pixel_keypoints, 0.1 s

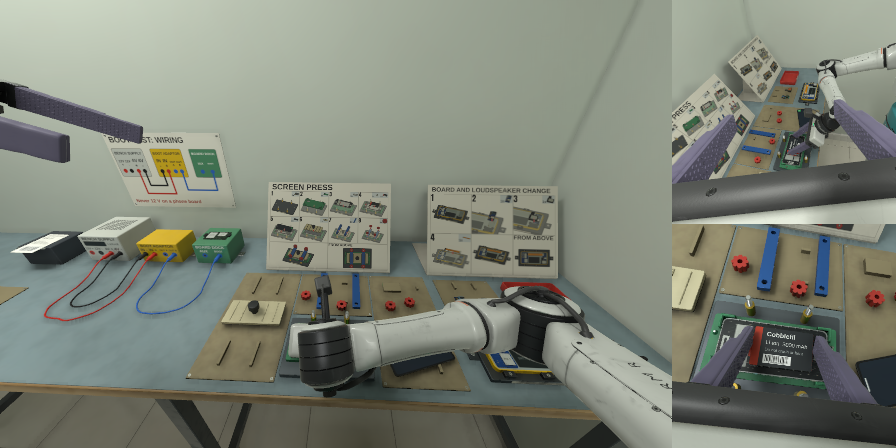R -5 246 506, 3 37 93, 100 2 -4, 79. L -268 -98 253, 89 22 39, 27 43 -86, 128. Base. Camera 506, 0 -88 -48

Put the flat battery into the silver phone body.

R494669501476659500517662501 L116296499 B500500500
